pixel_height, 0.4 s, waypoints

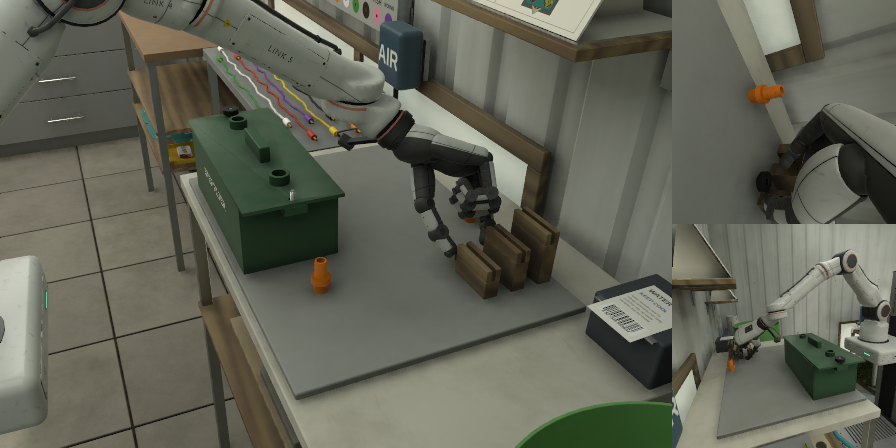R 207 560 869, 25 81 -53, 92 -3 40, 24, tips 22 35 176, 21 99 178, 9 62 105, -14 57 93, -31 55 84. Base. Camera 612, 0 52 85, 100 0 0

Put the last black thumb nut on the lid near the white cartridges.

R464248034500499500501t500499500i500498500m500500500r500500501l500500500 B500500500
